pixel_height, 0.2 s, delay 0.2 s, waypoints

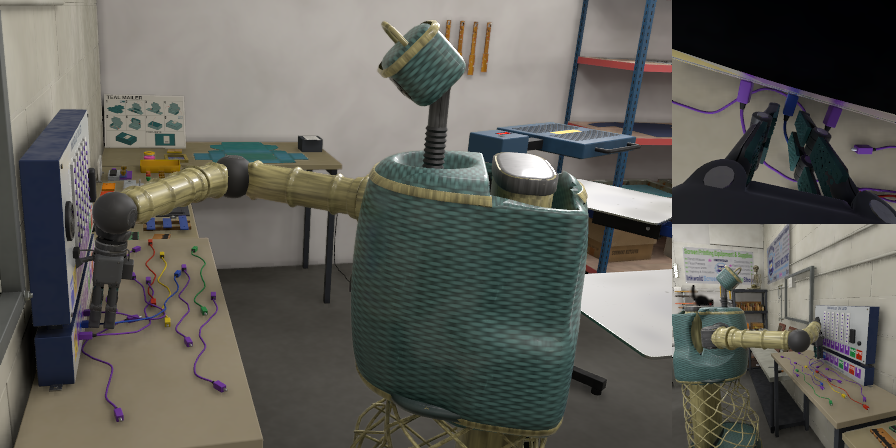R -461 634 1295, -14 99 -4, -25 0 97, 24. Base. Camera 694, 2 30 95, 100 -5 0

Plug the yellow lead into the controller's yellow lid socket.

R124301088500487500500
